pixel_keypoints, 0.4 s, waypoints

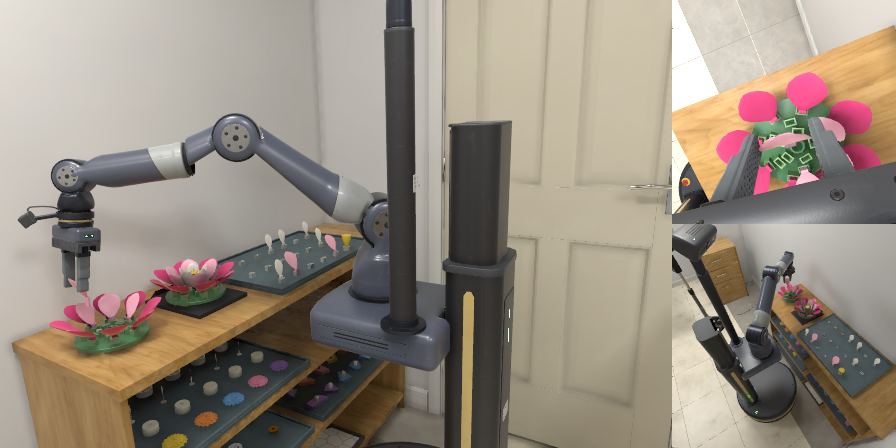R -543 125 980, -5 99 10, -81 -9 58, 47. Base. Camera 468, -4 -97 -22

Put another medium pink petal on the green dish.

R243516504250605506236597503
